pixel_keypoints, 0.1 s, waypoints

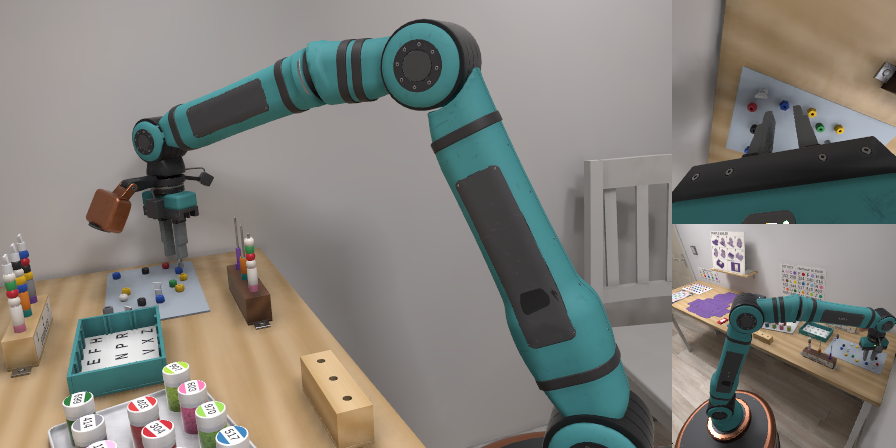R -320 54 1162, 5 97 26, 81 11 -57, 27. Base. Camera 379, -6 -97 -25

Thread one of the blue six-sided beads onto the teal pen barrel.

R333454501 B500499500
